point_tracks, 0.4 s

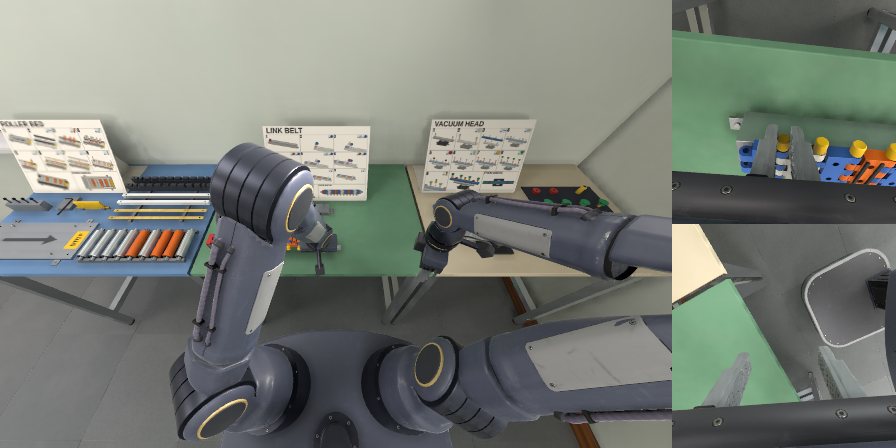R 232 110 604, 0 60 80, -37 74 -56, 67. L -53 88 783, 0 30 95, -100 1 -1, 12. Base. Head 0 53. Camera 740, 0 -60 -80
0: (438.3, 239.7, 0.508)
1: (424.6, 251.0, 0.628)
2: (419.6, 278.5, 0.579)
10: (317.3, 240.4, 0.669)
11: (315.2, 248.4, 0.783)
12: (324.4, 248.3, 0.783)
base: (0.000, 0.000, 0.000)
head: (0.000, 0.925)

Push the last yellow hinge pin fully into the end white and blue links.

0: (438.2, 239.5, 0.508)
1: (424.5, 251.0, 0.628)
2: (419.5, 278.4, 0.580)
10: (317.3, 240.0, 0.670)
11: (316.9, 247.9, 0.784)
12: (322.7, 247.9, 0.784)
head: (0.003, 0.923)
